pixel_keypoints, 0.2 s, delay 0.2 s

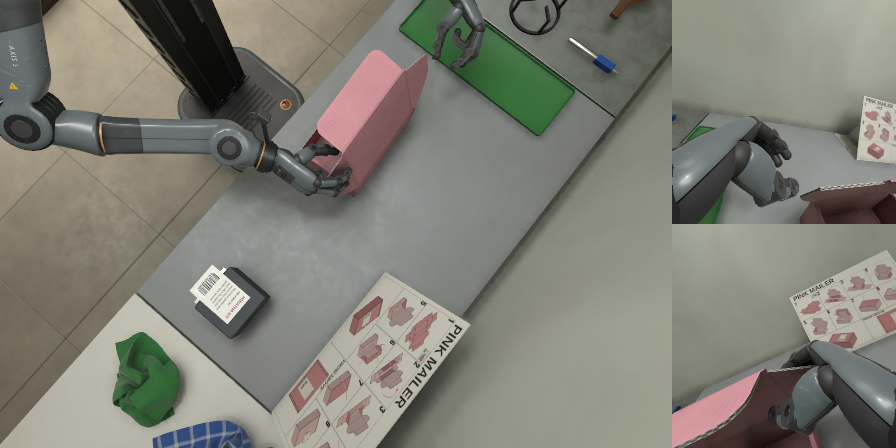R 6 -125 853, 79 -32 52, 44 89 -12, 37, tips 16 21 123, 26 71 124, 6 78 125, -13 41 67. L 238 -357 887, -39 77 51, -87 -49 7, 26, tips 17 -25 124, 25 -68 124, 6 -68 124, -13 -40 66. Base. Camera 1011, 1 -13 -99

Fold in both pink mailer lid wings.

R453432502492379504512438499t500484500i502518500m500524498r500501502 L641165500601246500618257501i500500500m500500501r500500500 B500500500
